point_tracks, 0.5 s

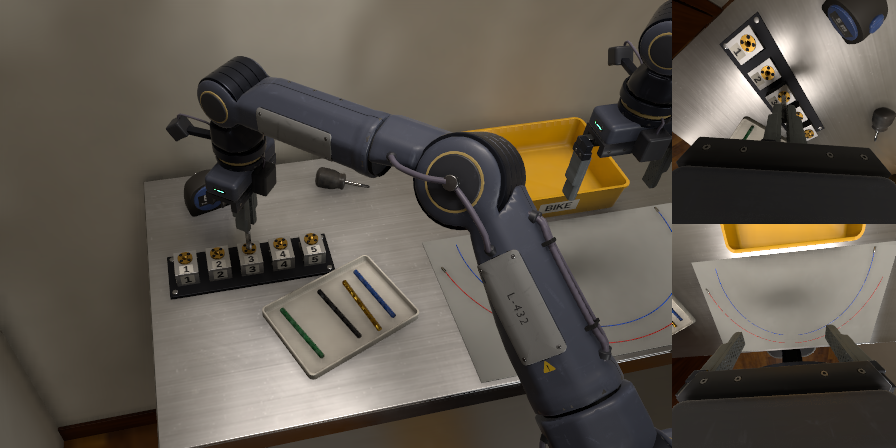R 371 -55 908, -3 68 73, 97 -15 18, 110. L -130 -7 977, -4 68 73, 41 -66 63, 6. Camera 1661, 3 -68 -73
0: (642.9, 110.3, 0.820)
1: (566.5, 188.9, 0.896)
2: (653.7, 175.7, 0.919)
10: (239.5, 155.7, 0.889)
11: (249.5, 212.3, 0.985)
12: (240.6, 224.2, 0.969)

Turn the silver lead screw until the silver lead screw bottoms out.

0: (643.0, 110.3, 0.820)
1: (566.5, 188.8, 0.896)
2: (653.7, 175.7, 0.919)
10: (239.7, 156.6, 0.890)
11: (252.1, 210.1, 0.990)
12: (238.6, 228.4, 0.965)
